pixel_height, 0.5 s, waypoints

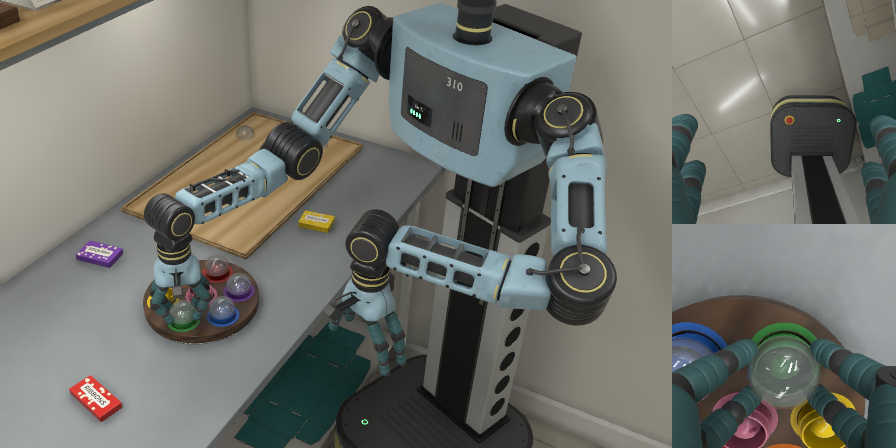R -278 998 1069, 0 100 0, -98 0 -22, 34, tips 19 -25 131, 19 25 131, -19 24 131, -19 -24 130. L 68 916 909, 0 100 0, -64 0 77, 112, tips 19 66 131, 19 -66 131, -19 -66 131, -19 66 131. Base. Camera 1051, 1 59 80, 100 -2 0

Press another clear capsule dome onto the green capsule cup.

R182314038500500500484t500514495i500477492m500479493r500521493 L366340135 B500500500
